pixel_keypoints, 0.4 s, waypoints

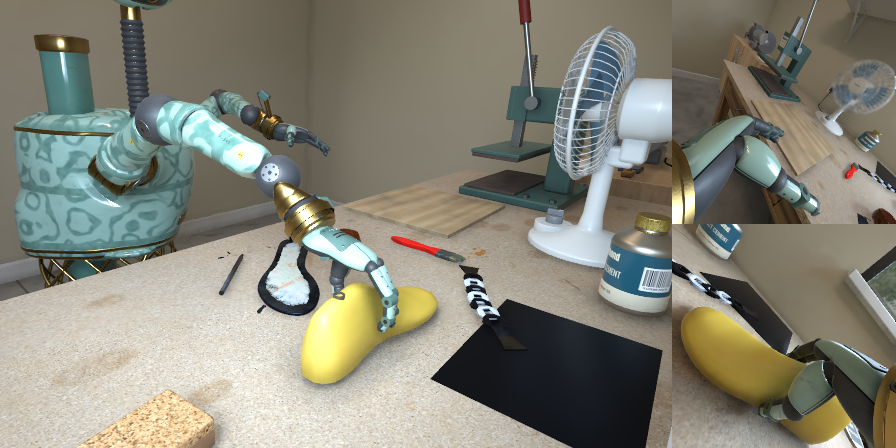R 34 110 534, 14 98 17, 76 0 -65, 51, tips 13 8 105, 18 72 105, 3 71 105. L -67 -189 1086, 40 57 -71, -85 -6 -53, 81, tips 13 10 103, 18 -89 104, 3 -89 105. Camera 307, 4 -95 -32

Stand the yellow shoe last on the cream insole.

R494456463492604457526614462t504542486i499470493m500483496 L456353500454379500490388500
